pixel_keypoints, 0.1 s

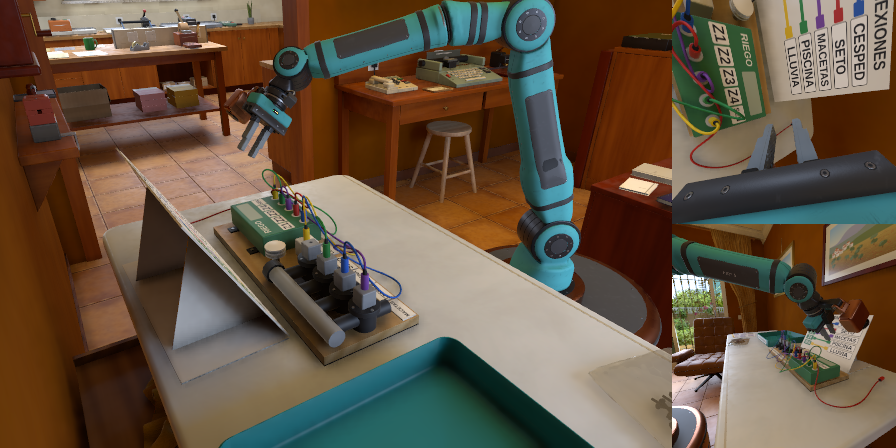R -208 -178 1124, -47 88 -9, -58 -39 -72, 24. Camera 558, -1 -89 -46

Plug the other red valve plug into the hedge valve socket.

R423326501403396503392383498
